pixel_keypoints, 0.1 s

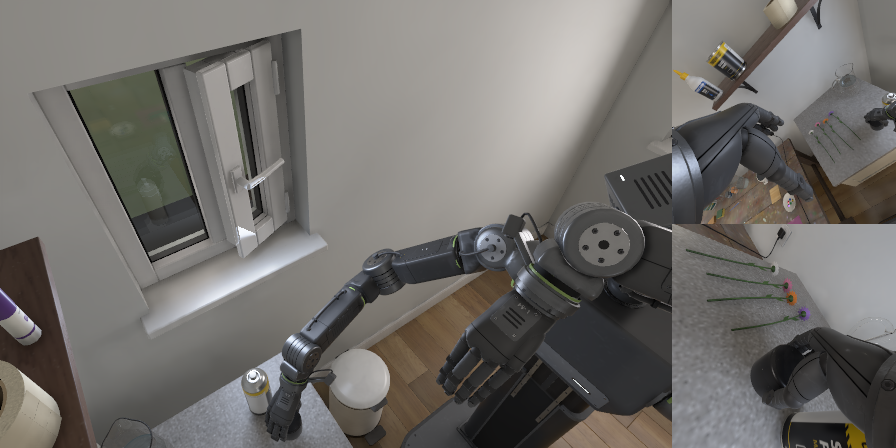R -112 480 989, -2 70 72, -43 64 -63, 54, tips 13 8 105, 18 74 105, 3 74 105, -10 69 102, -23 71 92. L 171 167 506, -2 70 72, 82 -40 40, 81, tips 13 10 103, 18 -89 104, 3 -90 105, -11 -90 102, -24 -88 86. Camera 1120, 2 -70 -72

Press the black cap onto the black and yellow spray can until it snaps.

R445743447455757448442792456t502529494i499482499m500490499r500496500l500500500 L666620500
